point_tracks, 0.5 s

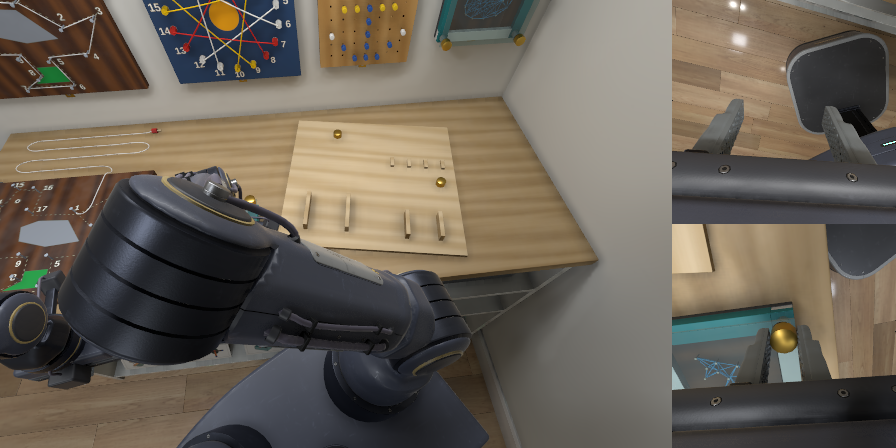R -197 72 680, -1 53 85, -1 85 -53, 24. L -361 224 531, 0 53 85, 96 -23 14, 72. Base. Head -36 58. Camera 691, 0 -53 -85
0: (224.1, 227.8, 0.578)
1: (242.0, 248.3, 0.691)
2: (238.5, 267.4, 0.668)
10: (60.3, 345.7, 0.429)
11: (142.7, 352.9, 0.537)
12: (82.5, 369.2, 0.524)
base: (0.000, 0.000, 0.000)
head: (-0.627, 1.015)

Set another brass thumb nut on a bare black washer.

0: (223.5, 228.0, 0.578)
1: (237.7, 246.0, 0.694)
2: (242.4, 270.3, 0.665)
10: (60.5, 345.4, 0.429)
11: (142.8, 352.8, 0.537)
12: (82.5, 369.1, 0.524)
head: (-0.625, 1.015)
